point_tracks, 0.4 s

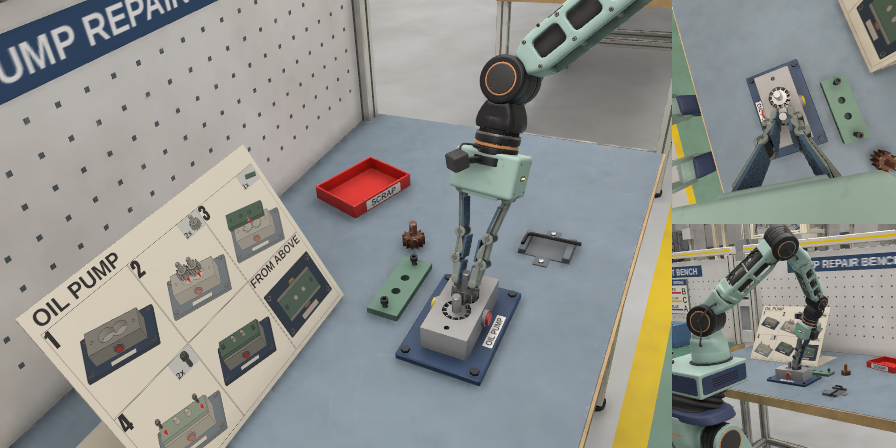R 197 70 928, -16 96 24, -81 -27 52, 13. Base. Camera 702, -11 -81 -57
0: (484.6, 192.0, 0.899)
1: (477.6, 273.4, 0.920)
2: (457.1, 266.6, 0.937)
base: (0.000, 0.000, 0.000)

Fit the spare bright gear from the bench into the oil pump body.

0: (485.3, 192.6, 0.897)
1: (472.4, 272.4, 0.923)
2: (460.1, 267.9, 0.933)
